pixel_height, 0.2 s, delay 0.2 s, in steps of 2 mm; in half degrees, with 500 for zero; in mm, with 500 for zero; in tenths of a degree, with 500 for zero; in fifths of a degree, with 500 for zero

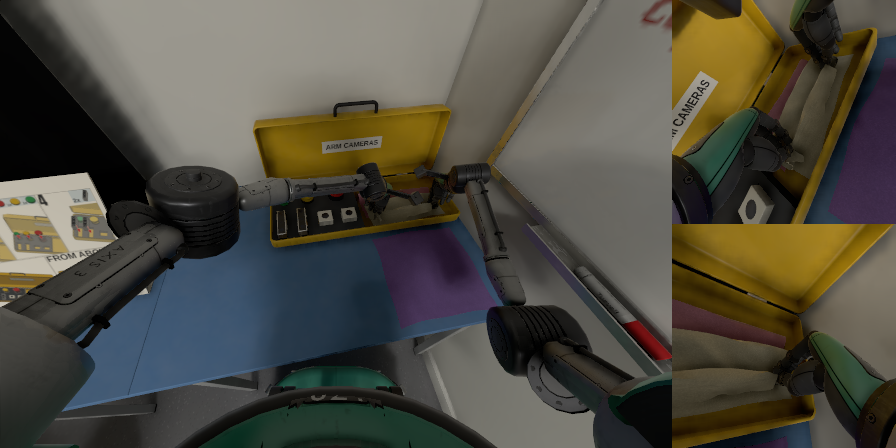R 312 521 505, 0 100 1, 25 -1 97, 0, tips 12 45 122, 23 49 125, 3 55 125, -13 47 121, -28 49 109. L 133 521 462, -1 100 0, -42 0 -91, 0, tips 18 -46 122, 22 -59 125, 3 -47 126, -13 -47 122, -27 -49 110. Base. Head 0 46. Camera 1314, 0 79 62, 100 0 0

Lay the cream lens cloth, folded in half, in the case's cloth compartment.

R431199397t505515494i497488495m501494497r500501500 L378209397500500500500t499489495i498510496m501506497r500500500l500500500
